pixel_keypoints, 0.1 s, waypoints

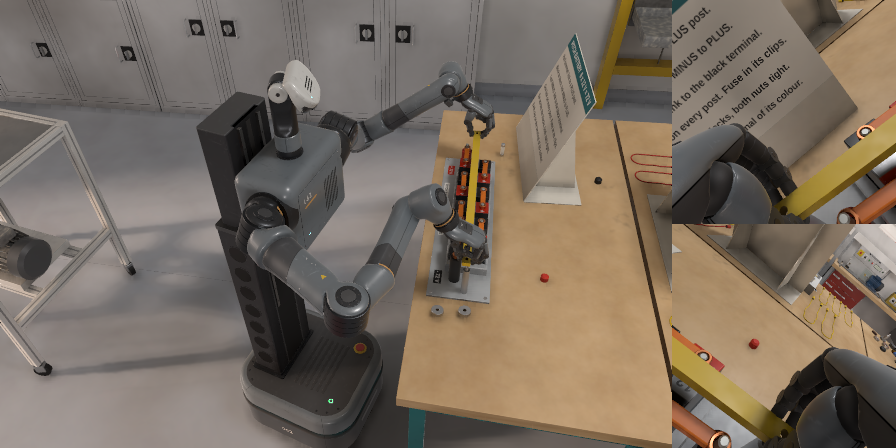R 340 84 1464, 7 72 69, 97 10 -20, 16, tips 17 29 123, 25 62 125, 6 61 124, -14 43 56. L 467 -299 1861, 7 73 68, -97 -10 21, 16, tips 16 -28 123, 25 -61 124, 6 -61 124, -14 -43 56. Base. Camera 1229, -7 -73 -68

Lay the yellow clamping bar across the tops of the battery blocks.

R634498500625547499635548501t505531488i499485494m500483491r500499500 L644316500636364500644364501t504469488i499516494m500517491r500500500 B500500500
